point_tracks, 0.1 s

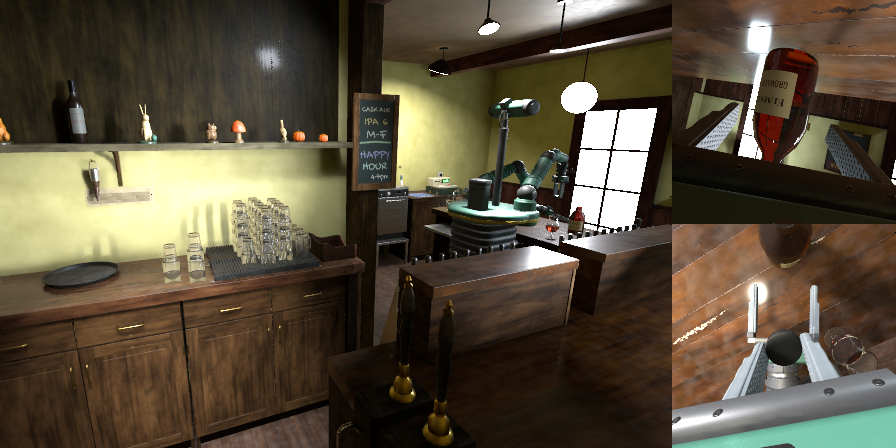R 1613 -208 2712, 0 97 24, 16 23 -96, 42. L 1670 -43 2747, 93 36 0, 10 -24 97, 110. Base. Camera 732, 1 -97 -24
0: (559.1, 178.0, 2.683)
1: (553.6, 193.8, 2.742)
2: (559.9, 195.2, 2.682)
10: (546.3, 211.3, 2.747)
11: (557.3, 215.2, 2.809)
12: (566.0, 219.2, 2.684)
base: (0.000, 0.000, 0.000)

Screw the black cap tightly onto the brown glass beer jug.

0: (559.1, 178.0, 2.683)
1: (554.2, 193.9, 2.736)
2: (559.3, 195.0, 2.687)
10: (547.5, 211.7, 2.747)
11: (558.5, 215.6, 2.809)
12: (567.2, 219.6, 2.684)
